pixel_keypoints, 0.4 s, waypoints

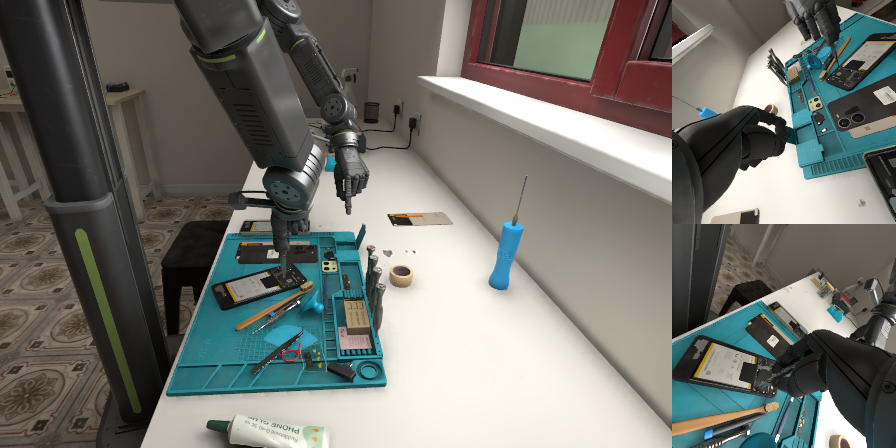R -94 42 661, -6 89 45, -16 -46 87, 3, tips 12 31 104, 20 45 105, 5 48 105, -8 35 52, -18 34 47. L 18 -52 850, -8 89 44, -38 -43 82, 0, tips 28 -65 79, 24 -89 104, 5 -33 54, -8 -32 49, -18 -31 46. Base. Camera 1180, 2 -89 -45

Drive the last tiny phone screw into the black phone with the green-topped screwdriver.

R446436499446535503446527496t501504499i499498499m500498500r500500500l500500500 L512386500505462500509467500t500500500i500497498m500500500r500500500l500500500 B500500500
